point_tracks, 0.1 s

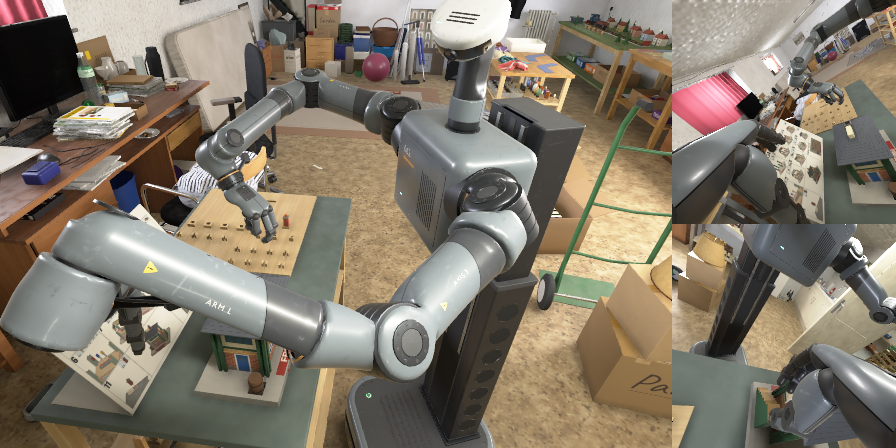R -192 22 1013, 0 83 56, 81 33 -48, 30, tips 16 23 123, 26 70 124, 6 70 124, -13 40 67. L -287 120 572, -11 65 75, 34 73 -59, 96, tips 17 13 122, 29 -106 123, 6 -107 125, -18 -107 121. Base. Camera 829, 1 -82 -57
0: (254.0, 190.3, 0.945)
1: (252.4, 228.2, 1.025)
2: (266.7, 234.9, 1.000)
3: (0.016, 0.023, 0.123)
4: (0.026, 0.070, 0.124)
5: (0.006, 0.070, 0.124)
6: (-0.013, 0.040, 0.067)
10: (107.7, 257.0, 0.482)
11: (136.4, 343.2, 0.538)
12: (132.8, 273.8, 0.606)
13: (0.017, 0.013, 0.122)
14: (0.029, -0.106, 0.123)
15: (0.006, -0.107, 0.125)
16: (-0.018, -0.107, 0.121)
base: (0.000, 0.000, 0.000)

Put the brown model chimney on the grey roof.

0: (259.2, 186.9, 0.997)
1: (258.4, 222.6, 1.079)
2: (269.8, 230.2, 1.050)
3: (0.017, 0.023, 0.123)
4: (0.025, 0.070, 0.124)
6: (-0.013, 0.041, 0.066)
10: (107.8, 256.8, 0.482)
11: (136.4, 343.1, 0.537)
12: (132.9, 273.7, 0.606)
